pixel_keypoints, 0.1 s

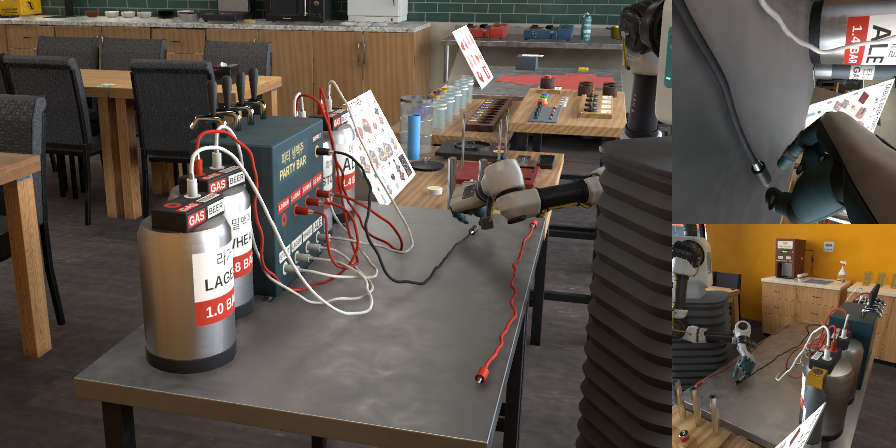R 325 -7 2022, 33 47 82, -89 -13 43, 12, tips 14 28 124, 15 65 126, 6 44 74, -10 40 66, -21 39 59. Base. Camera 630, 0 -95 -30

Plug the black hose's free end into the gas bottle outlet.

R625465503640504503630502502t500500500i500500500m500500500r500500500l500500500 B500500500
